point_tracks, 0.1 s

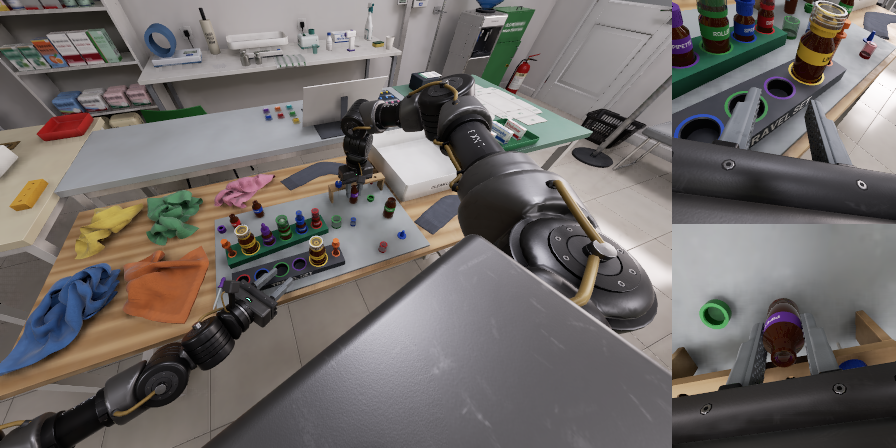R 67 -117 845, -1 63 78, -94 26 -22, 32. L -149 145 602, 49 -43 75, 85 41 -32, 43. Base. Head -36 51. Camera 636, 0 -63 -78
0: (355.1, 165.6, 0.751)
1: (359.0, 190.4, 0.850)
2: (346.3, 193.6, 0.839)
10: (243.9, 309.1, 0.512)
11: (288.9, 282.7, 0.592)
12: (270.7, 271.2, 0.612)
base: (0.000, 0.000, 0.000)
head: (-0.627, 0.890)

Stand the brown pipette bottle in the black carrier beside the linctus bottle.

0: (356.4, 155.9, 0.719)
1: (359.3, 183.1, 0.817)
2: (348.1, 185.8, 0.807)
